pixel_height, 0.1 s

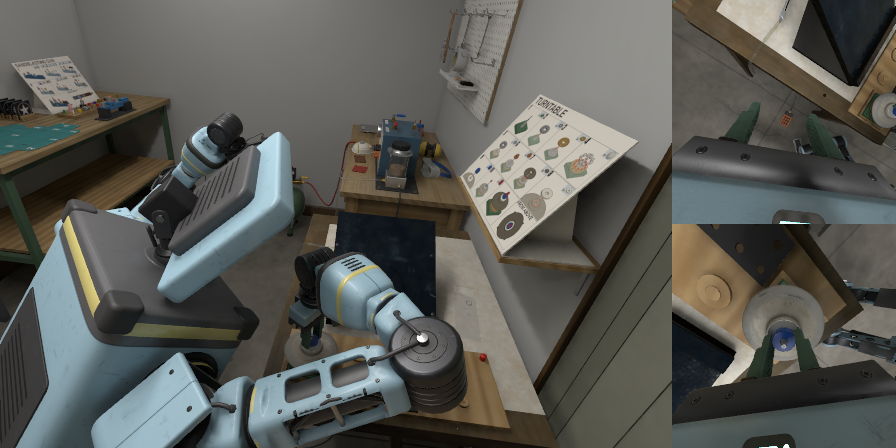R -4 657 582, -1 100 1, -63 0 -78, 29. L -178 476 942, 41 91 10, 25 -1 -97, 65. Base. Camera 756, 4 51 86, 100 -8 0

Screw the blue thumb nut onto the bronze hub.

R312337100499502500491 L261193280 B500500500
